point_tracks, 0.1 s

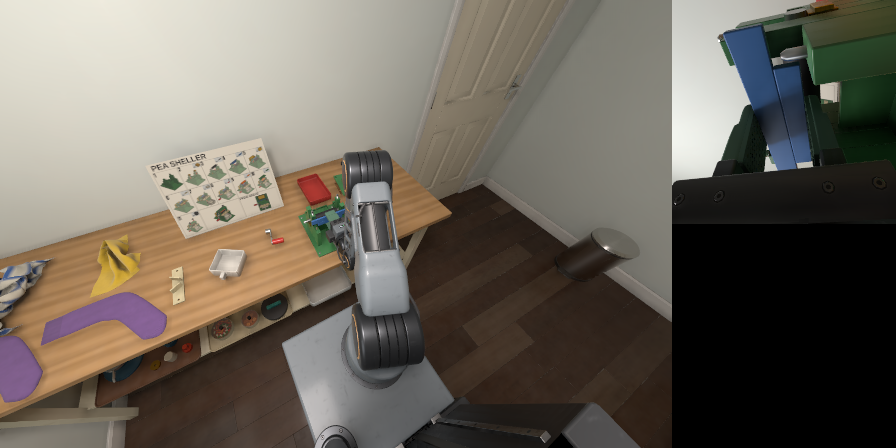R -20 -22 844, -44 -70 56, 0 63 78, 36. Base. Camera 756, 0 -63 -78
0: (344.6, 240.9, 0.776)
1: (329.6, 212.3, 0.822)
2: (329.9, 221.9, 0.865)
base: (0.000, 0.000, 0.000)

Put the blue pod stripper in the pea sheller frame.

0: (344.2, 243.1, 0.786)
1: (329.7, 217.7, 0.846)
2: (329.8, 221.1, 0.862)
base: (0.000, 0.000, -0.001)
